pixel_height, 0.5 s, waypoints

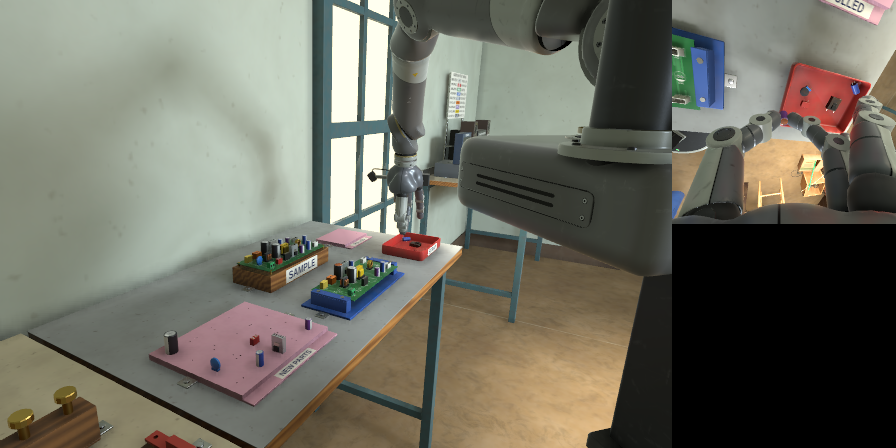R 196 325 1188, 5 99 14, 33 -15 93, 6, tips 0 -16 175, 30 103 173, 0 13 177, -30 95 176. Base. Camera 419, 0 26 96, 100 -1 0

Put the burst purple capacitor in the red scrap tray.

R416232054506522498494t500522489i500505497m500465481r500499500 B500500500
